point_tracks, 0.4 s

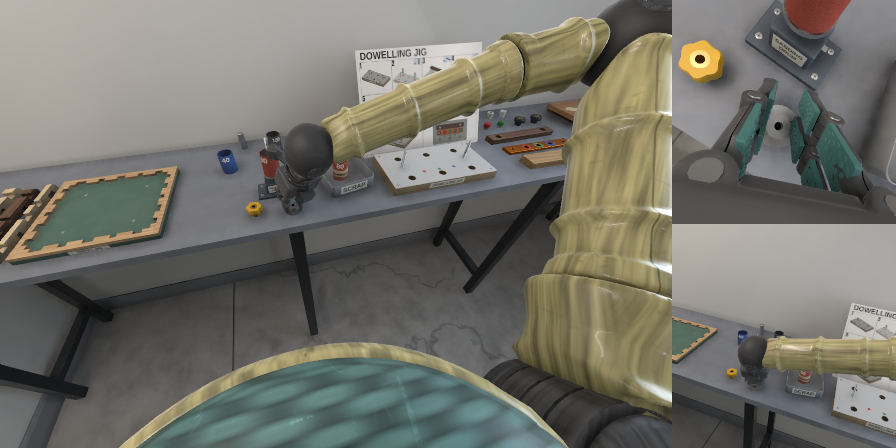R -116 -68 627, -31 23 92, 83 -42 38, 25. Camera 454, 0 -68 -74
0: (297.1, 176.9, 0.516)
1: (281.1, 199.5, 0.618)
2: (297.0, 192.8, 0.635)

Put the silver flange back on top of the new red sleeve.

0: (291.3, 146.0, 0.469)
1: (276.0, 175.6, 0.572)
2: (291.4, 169.8, 0.587)
